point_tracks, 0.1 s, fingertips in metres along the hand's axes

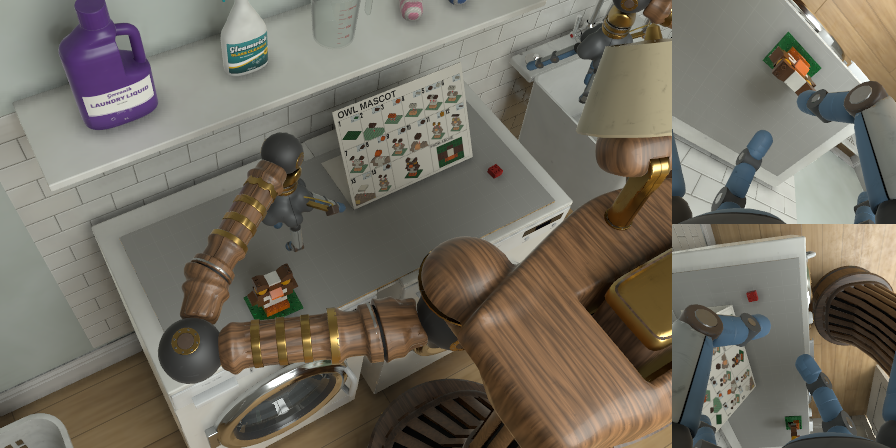R 617 -334 1750, -5 56 83, -37 76 -53, 44, tips 0 -32 179, 143 0 160, 0 32 179, -145 0 158. L -117 21 1606, -5 56 83, 46 75 -48, 44, tips 0 31 179, 143 0 160, 0 -32 179, -146 0 158. Base. Camera 1674, 5 -56 -83
0: (603.7, 50.1, 1.651)
1: (588.2, 78.7, 1.767)
2: (583.5, 95.8, 1.733)
3 thumb: (0.000, -0.032, 0.179)
4 index: (0.143, 0.000, 0.160)
5 middle: (0.000, 0.032, 0.179)
6 ring: (-0.145, 0.000, 0.158)
10: (282.4, 201.5, 1.507)
11: (289.1, 243.3, 1.591)
12: (277.2, 221.9, 1.622)
13 thumb: (0.000, 0.031, 0.179)
14 index: (0.143, 0.000, 0.160)
15 middle: (0.000, -0.032, 0.179)
16 ring: (-0.146, 0.000, 0.158)
base: (0.000, 0.000, 0.000)

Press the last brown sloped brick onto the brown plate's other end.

done
